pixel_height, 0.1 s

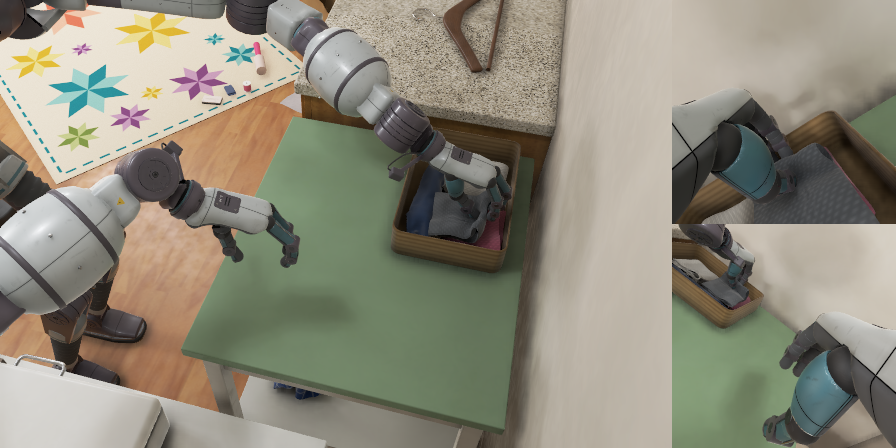R -136 902 709, 17 98 -1, 98 -18 -9, 70, tips 21 13 153, 30 103 155, 5 103 155. L 294 1007 896, 34 94 -10, -90 35 27, 14, tips 21 -41 153, 29 -76 154, 6 -76 154. Camera 1079, 0 76 65, 100 1 0

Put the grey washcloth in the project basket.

R260252177500500500501t500500500i500500500m500500500 L483210075495500486506t500505500i500497500m500499499
